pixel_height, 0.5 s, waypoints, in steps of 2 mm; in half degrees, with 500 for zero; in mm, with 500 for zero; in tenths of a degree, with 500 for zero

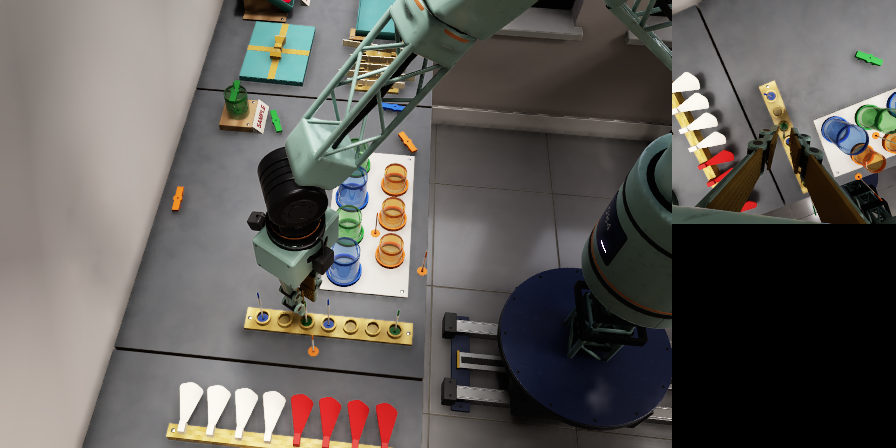R -58 1041 525, 0 100 0, 59 0 81, 23. Base. Camera 1979, 0 84 55, 100 0 0

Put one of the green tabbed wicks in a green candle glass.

R302299463500500500500 B500500500
